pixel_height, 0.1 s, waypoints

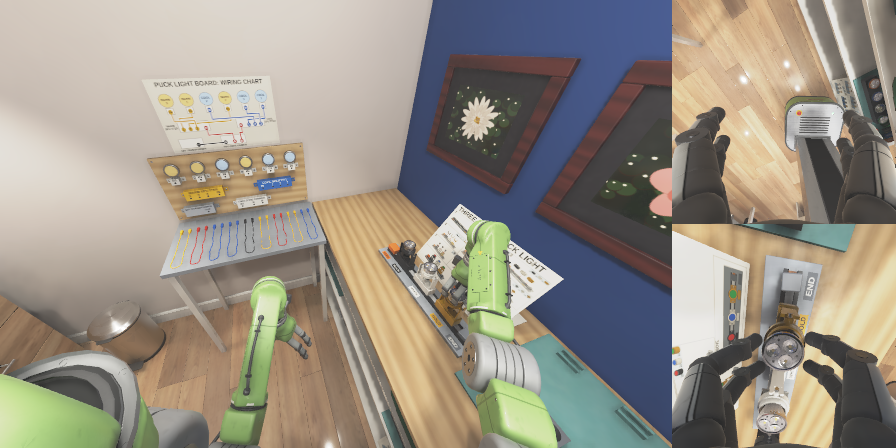R 399 638 438, 1 100 0, -86 1 -51, 47, tips 18 -31 146, 18 31 147, -18 31 146, -18 -31 147. L -161 717 315, 0 100 0, 98 0 -22, 126, tips 18 74 147, 18 -74 147, -18 -74 147, -18 74 147. Base. Camera 795, 0 62 79, 100 0 0

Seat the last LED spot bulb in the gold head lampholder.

R456293156500500500501t500499500m500501500r500499500 L283343078500500500500 B500500500
